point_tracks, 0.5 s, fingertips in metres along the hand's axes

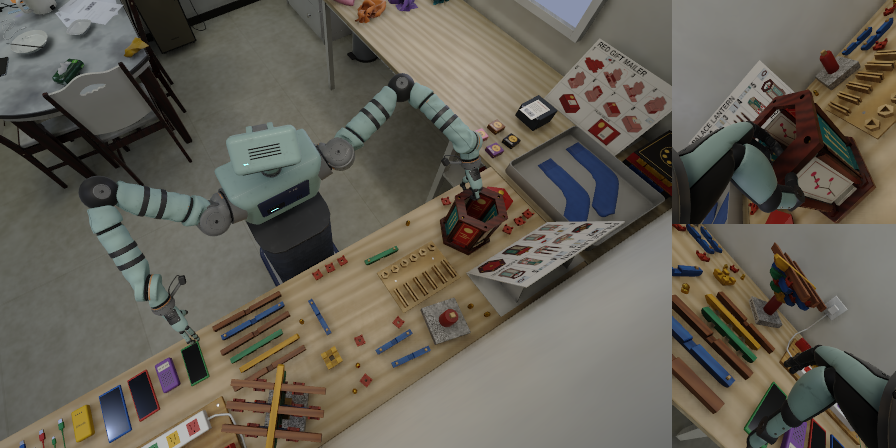R -467 328 1086, 4 44 90, 50 77 -40, 81, tips 13 -10 103, 18 89 104, 3 90 105. L 479 -108 1227, 5 47 88, -49 -76 43, 14, tips 14 -20 91, 14 -57 92, 5 -37 53. Base. Camera 2052, -4 -44 -90
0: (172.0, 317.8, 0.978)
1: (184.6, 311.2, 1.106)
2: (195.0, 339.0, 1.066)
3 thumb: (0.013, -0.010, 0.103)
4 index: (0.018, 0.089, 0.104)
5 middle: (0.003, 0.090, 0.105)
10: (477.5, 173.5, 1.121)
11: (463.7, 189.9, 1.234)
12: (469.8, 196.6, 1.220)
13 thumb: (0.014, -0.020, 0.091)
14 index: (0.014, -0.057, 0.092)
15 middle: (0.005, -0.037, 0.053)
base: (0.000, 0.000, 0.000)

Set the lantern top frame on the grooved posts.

0: (171.9, 317.8, 0.978)
1: (184.6, 311.2, 1.106)
2: (195.0, 338.9, 1.066)
10: (477.0, 174.4, 1.126)
11: (464.6, 192.1, 1.236)
12: (468.1, 196.1, 1.227)
13 thumb: (0.016, -0.038, 0.083)
14 index: (0.019, -0.038, 0.080)
15 middle: (0.005, -0.038, 0.053)
